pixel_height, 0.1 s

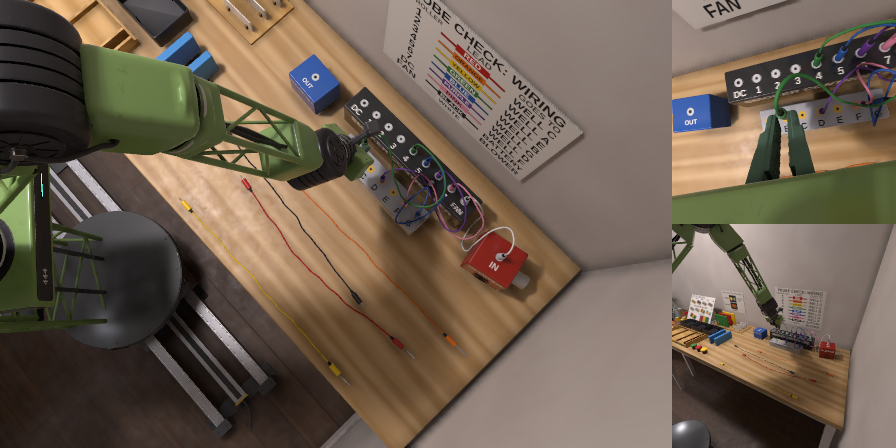R 28 1025 339, 37 85 38, 71 0 -71, 11. Camera 1188, -3 99 17, 100 3 0

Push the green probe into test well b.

R358144156503503497489
